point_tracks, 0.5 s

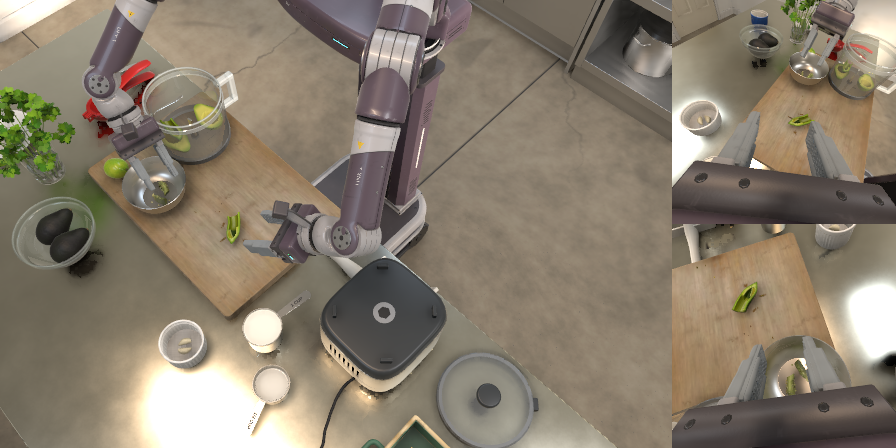R -370 -99 1260, 37 80 47, -78 54 -31, 45. L -137 14 1091, -75 -2 66, 41 -79 45, 57. Base. Camera 1189, -1 -49 -87
0: (129.4, 126.3, 1.204)
1: (173.1, 168.1, 1.270)
2: (146.3, 184.1, 1.250)
10: (307.6, 232.8, 1.013)
11: (269.8, 214.0, 1.109)
12: (250.1, 247.7, 1.074)
base: (0.000, 0.000, 0.000)

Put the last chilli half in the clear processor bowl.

0: (203.7, 155.4, 1.219)
1: (232.3, 207.6, 1.266)
2: (197.1, 213.0, 1.259)
10: (307.9, 233.3, 1.013)
11: (270.0, 214.5, 1.108)
12: (250.3, 248.2, 1.074)
